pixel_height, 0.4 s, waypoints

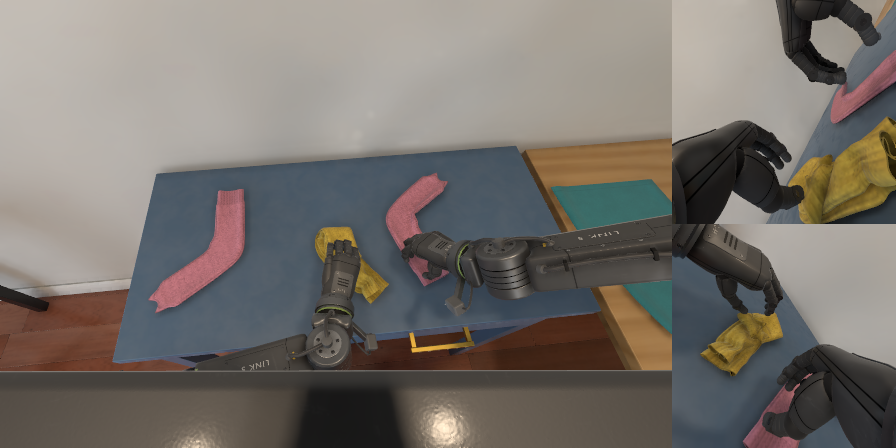R 162 587 241, -4 100 4, -65 -5 76, 34, tips 13 16 104, 18 62 106, 3 63 105, -11 63 102, -23 65 92. L 13 588 254, -12 74 67, -33 60 -73, 29, tips 13 -19 104, 18 -60 105, 3 -60 105, -10 -60 102, -23 -62 92. Base. Head 0 60. Camera 777, 0 87 50, 100 0 0

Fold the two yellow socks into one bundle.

R416265190500500500501t500500500i500500500m501500501r500500500l500500500 L339258194501500500501t500500500i500500500m500500500r500500500l499501501 B500500500
